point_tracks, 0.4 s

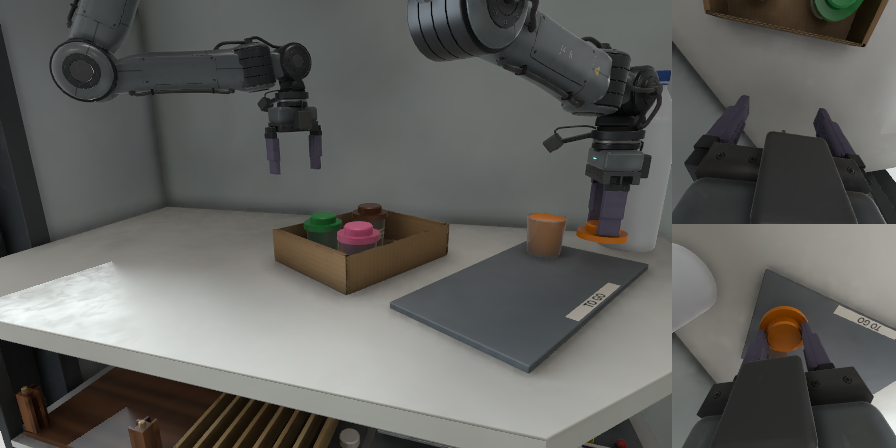R 445 -1 655, 3 96 27, -30 27 -92, 47. L -87 -126 854, 3 96 27, -78 19 -60, 94. Base. Camera 265, -3 -96 -27
0: (613.6, 149.3, 0.623)
1: (595.7, 217.1, 0.686)
2: (608.8, 227.8, 0.625)
10: (291.7, 107.4, 0.822)
11: (272.0, 167.7, 0.819)
12: (316.1, 162.4, 0.888)
base: (0.000, 0.000, 0.000)

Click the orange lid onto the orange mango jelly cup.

0: (614.7, 92.6, 0.609)
1: (596.1, 167.4, 0.671)
2: (610.4, 172.9, 0.610)
10: (291.7, 107.4, 0.822)
11: (272.1, 167.7, 0.819)
12: (316.2, 162.4, 0.888)
